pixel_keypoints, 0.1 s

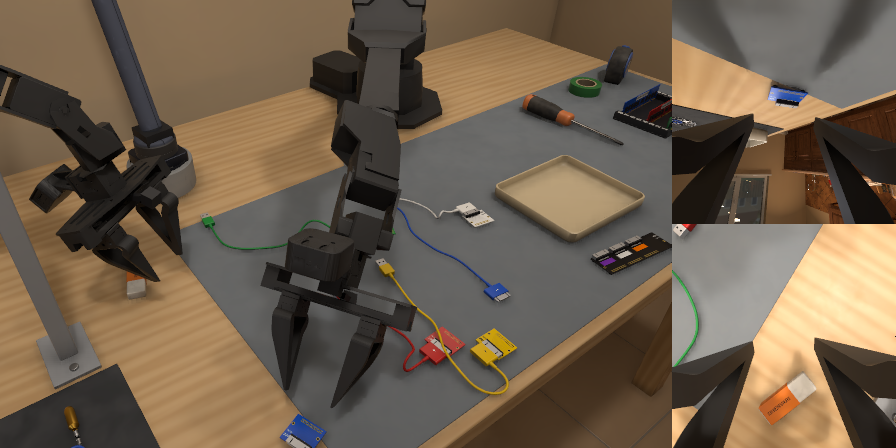R -211 44 680, 37 79 49, -34 60 -72, 48. L -23 156 540, -29 95 -11, 92 24 -32, 48. Camera 498, -1 -79 -61

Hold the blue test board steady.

R259437496331535493300587498 L503581495502779494438745492
